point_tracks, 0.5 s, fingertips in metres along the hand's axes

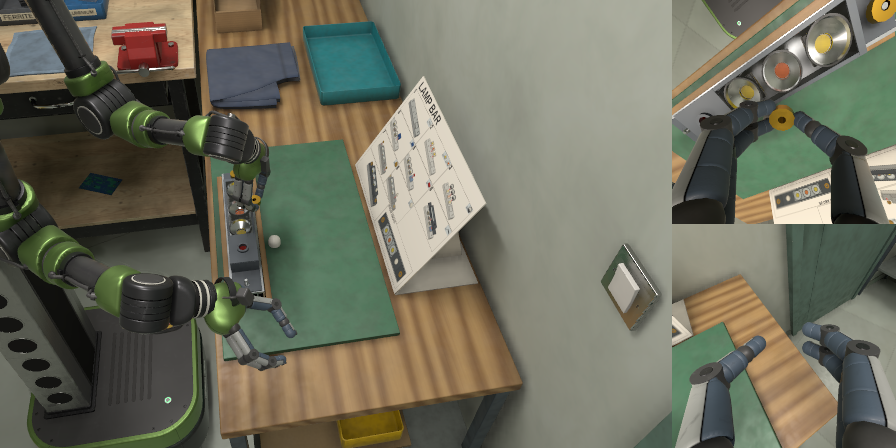R -92 202 987, 76 60 26, -33 70 -64, 40, tips 0 -29 146, 12 28 147, -12 28 146. L -180 -57 1306, -3 66 75, 44 -66 61, 18, tips 0 18 145, 12 -17 146, -12 -17 146. Base. Camera 1058, 3 -67 -74
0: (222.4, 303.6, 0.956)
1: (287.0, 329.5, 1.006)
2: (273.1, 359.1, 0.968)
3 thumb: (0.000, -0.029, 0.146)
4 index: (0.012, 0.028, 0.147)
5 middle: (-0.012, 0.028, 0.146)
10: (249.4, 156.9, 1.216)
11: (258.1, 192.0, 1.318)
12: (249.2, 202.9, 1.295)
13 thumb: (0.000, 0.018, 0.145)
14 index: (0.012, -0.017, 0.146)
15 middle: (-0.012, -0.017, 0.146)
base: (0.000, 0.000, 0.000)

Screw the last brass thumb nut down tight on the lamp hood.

0: (222.3, 303.8, 0.956)
1: (287.0, 329.6, 1.006)
2: (273.2, 359.1, 0.968)
10: (240.3, 215.7, 1.118)
11: (250.1, 252.5, 1.213)
12: (241.1, 258.4, 1.202)
13 thumb: (0.000, 0.009, 0.142)
14 index: (0.012, -0.010, 0.144)
15 middle: (-0.012, -0.010, 0.144)
